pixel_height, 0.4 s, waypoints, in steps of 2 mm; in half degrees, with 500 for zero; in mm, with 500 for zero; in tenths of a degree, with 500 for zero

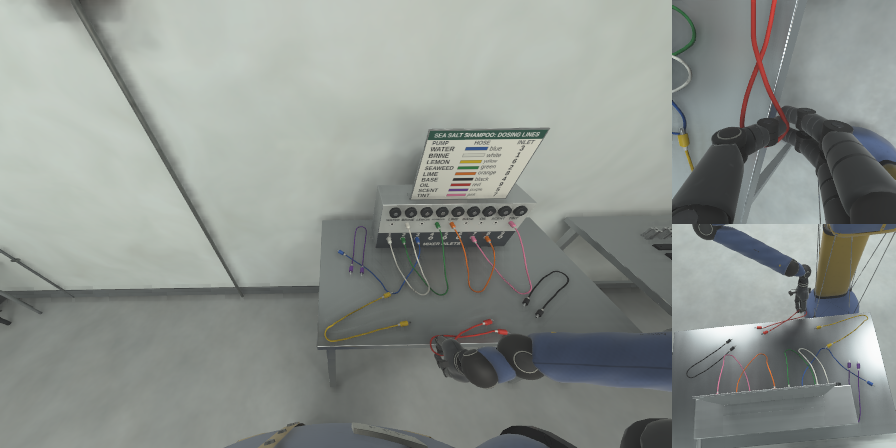R 361 859 259, 8 91 39, 22 37 -90, 0, tips 0 -5 175, 15 4 178, -15 5 177. Base. Camera 1746, 0 68 73, 100 1 0

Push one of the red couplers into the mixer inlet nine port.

R446345464489502497500t500522487i500480490m500481491 B500500500
